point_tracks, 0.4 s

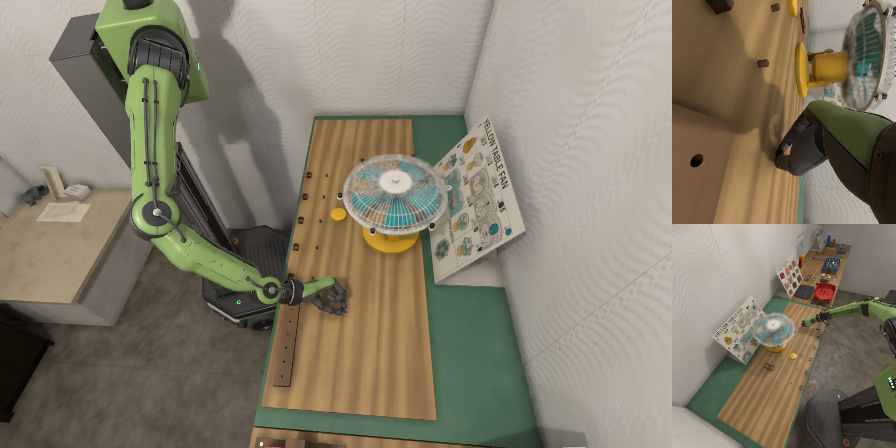R 12 225 920, 64 71 28, 58 -69 44, 0, tips 14 36 124, 16 58 126, 6 44 71, -10 41 63. Base. Camera 887, -7 -61 -79
0: (309.7, 277.0, 0.886)
1: (337.2, 310.0, 0.916)
2: (341.5, 304.0, 0.924)
3: (0.014, 0.036, 0.124)
4: (0.016, 0.058, 0.126)
5: (0.006, 0.044, 0.071)
6: (-0.010, 0.041, 0.063)
base: (0.000, 0.000, 0.000)

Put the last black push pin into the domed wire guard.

0: (309.4, 275.4, 0.871)
1: (336.5, 308.7, 0.905)
2: (340.8, 302.5, 0.914)
3: (0.016, 0.045, 0.121)
4: (0.018, 0.048, 0.123)
5: (0.006, 0.044, 0.067)
6: (-0.010, 0.041, 0.058)
